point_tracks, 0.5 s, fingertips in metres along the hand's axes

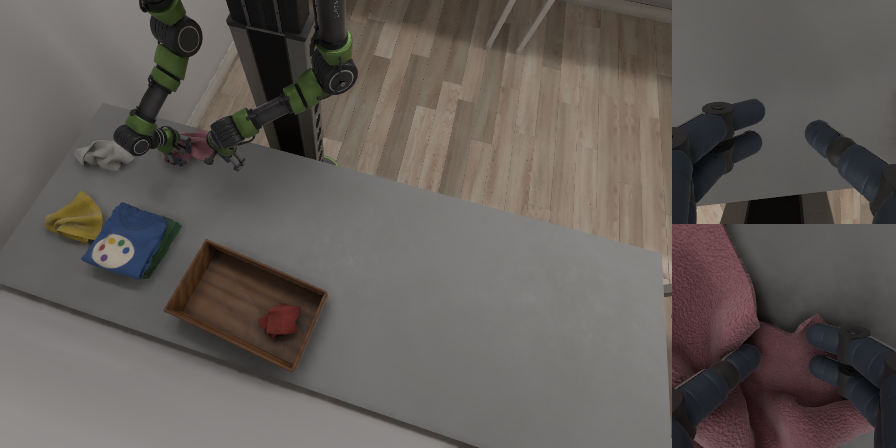R -575 -261 1188, 5 24 97, -52 84 -18, 30, tips 0 -24 146, 12 23 146, -12 23 147. L -368 -220 1111, -1 34 94, -85 -49 17, 26, tips 0 22 146, 12 -21 147, -12 -21 147. Base. Camera 1835, 1 -34 -94
0: (165.3, 138.3, 1.072)
1: (187.6, 149.0, 1.193)
2: (179.6, 159.5, 1.184)
3 thumb: (0.000, -0.024, 0.146)
4 index: (0.012, 0.023, 0.146)
5 middle: (-0.012, 0.023, 0.147)
10: (219.9, 141.5, 0.999)
11: (226.2, 158.2, 1.115)
12: (236.6, 164.2, 1.107)
13 thumb: (0.000, 0.022, 0.146)
14 index: (0.012, -0.021, 0.147)
15 middle: (-0.012, -0.021, 0.147)
base: (0.000, 0.000, 0.000)

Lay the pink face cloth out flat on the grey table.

0: (168.6, 136.2, 1.081)
1: (188.6, 150.3, 1.201)
2: (179.9, 160.0, 1.186)
5 middle: (-0.012, 0.024, 0.147)
10: (219.9, 141.5, 0.999)
11: (226.2, 158.2, 1.115)
12: (236.6, 164.1, 1.108)
13 thumb: (0.000, 0.023, 0.146)
